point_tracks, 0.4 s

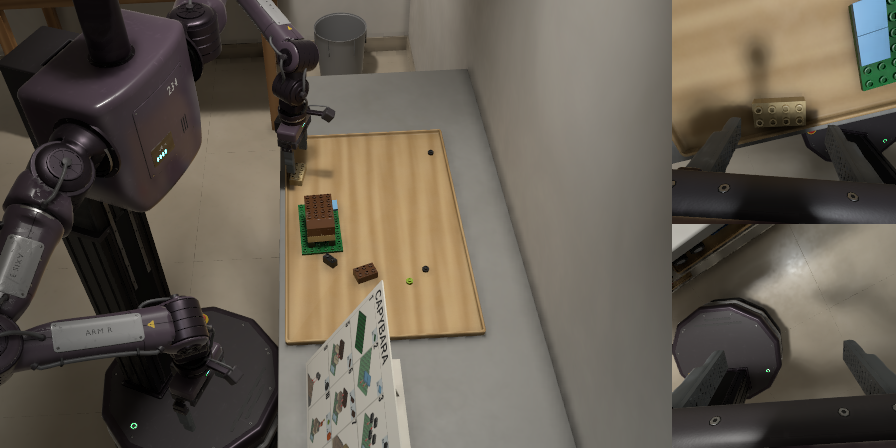R -249 331 1384, 2 68 73, -37 69 -63, 110. L -97 -167 1804, 3 68 73, -30 71 -64, 80. Base. Camera 1286, -3 -68 -73
0: (193.6, 363.0, 1.296)
1: (220.1, 369.3, 1.425)
2: (187.0, 426.6, 1.343)
10: (292.5, 117.4, 1.716)
11: (289.2, 168.7, 1.773)
12: (302.6, 142.7, 1.836)
base: (0.000, 0.000, 0.000)

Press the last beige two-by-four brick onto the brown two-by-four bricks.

0: (194.5, 363.7, 1.297)
1: (220.8, 369.9, 1.426)
2: (187.8, 427.2, 1.344)
10: (292.8, 122.6, 1.738)
11: (292.0, 173.5, 1.792)
12: (300.4, 147.0, 1.859)
